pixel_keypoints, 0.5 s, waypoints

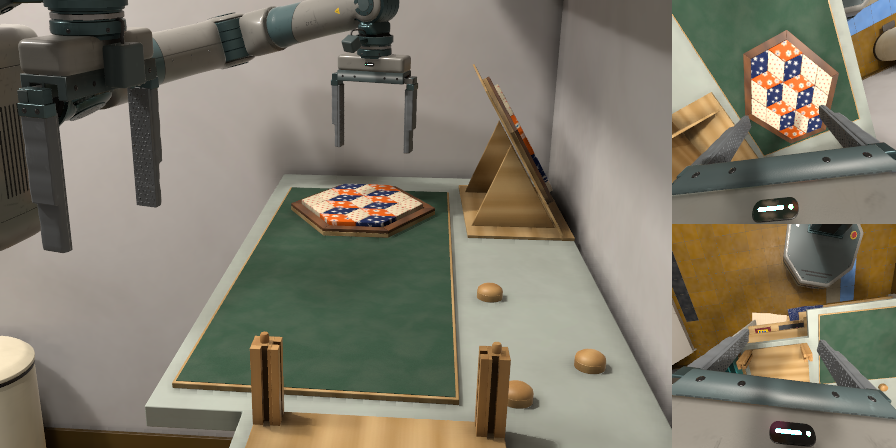R -215 -9 761, 0 95 32, 37 -30 88, 128. L 71 -154 1550, 0 95 32, -92 -12 38, 128. Base. Camera 500, 0 -95 -32

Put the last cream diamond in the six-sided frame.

R259293500 L529268497498355506561370488 B500500500
